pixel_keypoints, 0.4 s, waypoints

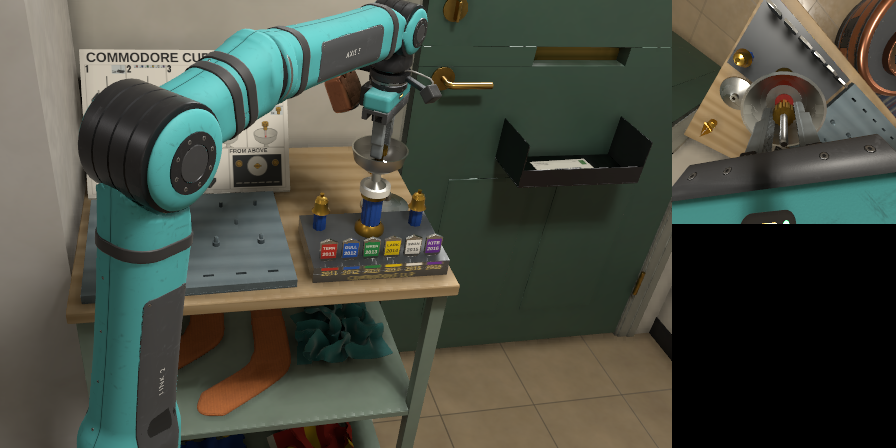R 81 -139 1258, -8 82 56, -41 49 -77, 27. Camera 1590, 8 -82 -57

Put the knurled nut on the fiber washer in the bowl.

R551294501554386489532385513
